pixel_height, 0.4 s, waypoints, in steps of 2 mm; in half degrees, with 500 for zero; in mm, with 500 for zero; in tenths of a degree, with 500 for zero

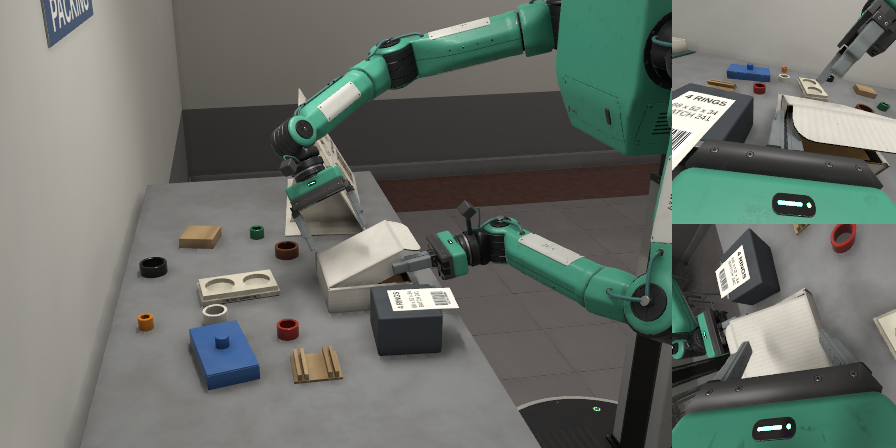R -7 567 1338, 40 81 -43, -90 44 0, 100. L 109 612 1278, -97 18 -16, -16 0 99, 2. Base. Camera 1494, -1 38 93, 100 2 0

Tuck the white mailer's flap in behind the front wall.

R325246452507478485500 L397266441500500500498 B500500500
